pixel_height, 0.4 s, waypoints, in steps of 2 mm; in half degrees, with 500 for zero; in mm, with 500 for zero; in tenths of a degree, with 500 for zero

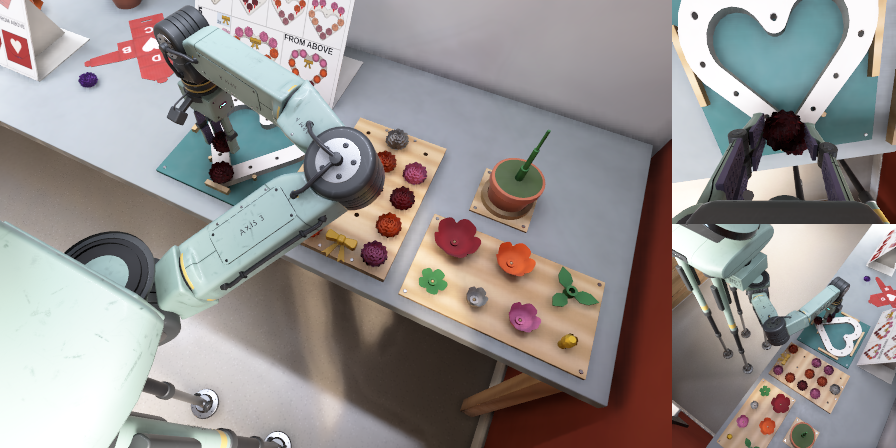R -248 675 584, 0 100 -1, 80 -1 -60, 49. Base. Camera 1590, -1 87 49, 100 1 0

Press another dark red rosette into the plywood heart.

R214141445501500500495 B500500500
